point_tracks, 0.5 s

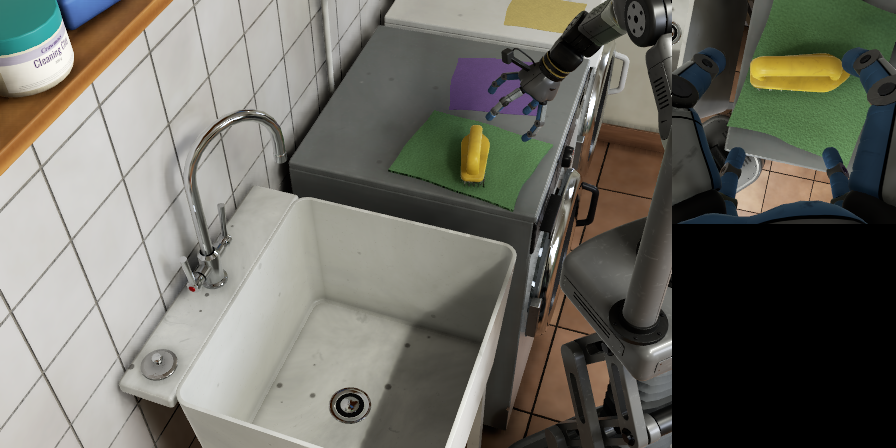R 354 -227 1750, -48 55 68, 73 -18 66, 109, tips 0 -61 123, 61 0 123, 0 61 123, -61 0 123. Camera 2127, -7 -71 -71
0: (547.0, 72.3, 1.669)
1: (489.2, 114.6, 1.708)
2: (527.1, 108.9, 1.793)
3: (0.000, -0.061, 0.123)
4: (0.061, 0.000, 0.123)
5: (0.000, 0.061, 0.123)
6: (-0.061, 0.000, 0.123)

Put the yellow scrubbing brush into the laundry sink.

0: (538.6, 78.9, 1.690)
1: (483.4, 120.2, 1.733)
2: (518.0, 114.8, 1.811)
3: (0.000, -0.055, 0.123)
4: (0.056, 0.000, 0.123)
5: (0.000, 0.056, 0.123)
6: (-0.056, 0.000, 0.123)
